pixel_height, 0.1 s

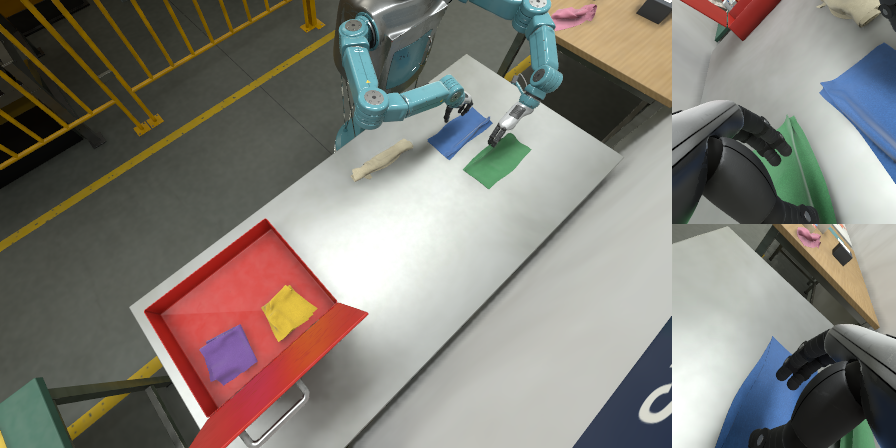R 413 966 847, 2 100 -1, 84 -1 54, 54, tips 15 12 124, 21 81 126, 4 82 125. L 554 965 742, 0 100 -2, 69 2 72, 55, tips 15 -12 124, 21 -82 125, 4 -82 125. Base. Camera 1039, -4 92 39, 100 4 0

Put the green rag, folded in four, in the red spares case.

R452112072501488503501t500500500i500500500m500500500 L495137072503511499501t500500500i500500500m500500500 B500500500
